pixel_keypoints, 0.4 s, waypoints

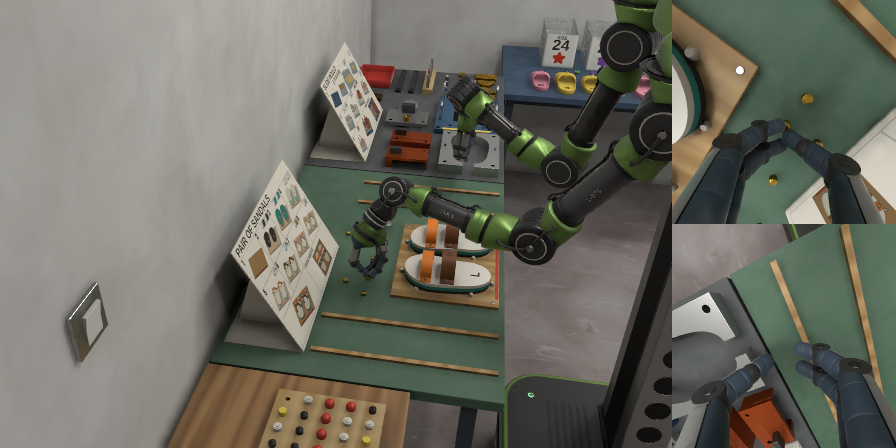R 397 -218 2147, 0 83 55, -50 48 -72, 22, tips 0 -20 145, 12 19 147, -12 20 147. L 82 120 1786, 0 83 56, -95 18 -26, 0, tips 0 7 144, 12 -7 147, -12 -3 145. Base. Camera 1139, 0 -83 -56

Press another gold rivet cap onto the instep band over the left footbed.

R631340500630388502624399498t500500500i500500499m500501500 L565472493559533494566530494t500491496i500509496m500504498 B500500500
